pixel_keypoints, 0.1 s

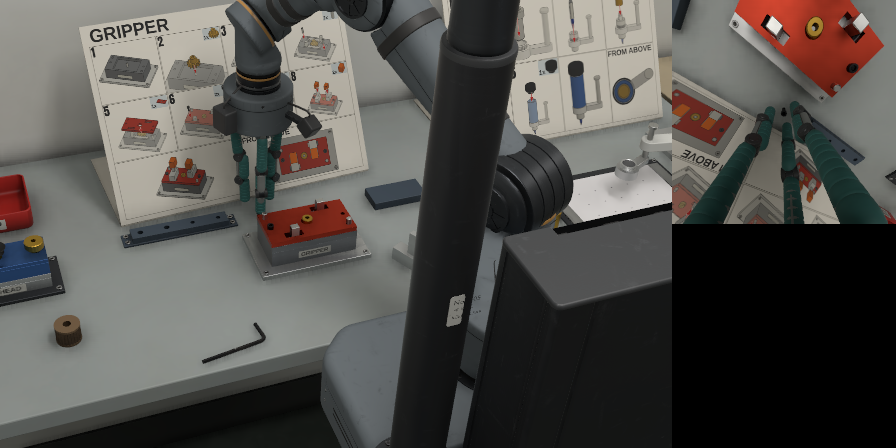R -120 -43 1522, -5 79 61, 21 61 -76, 28. Base. Camera 951, 5 -78 -62

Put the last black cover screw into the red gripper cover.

R422366504422457496423469511
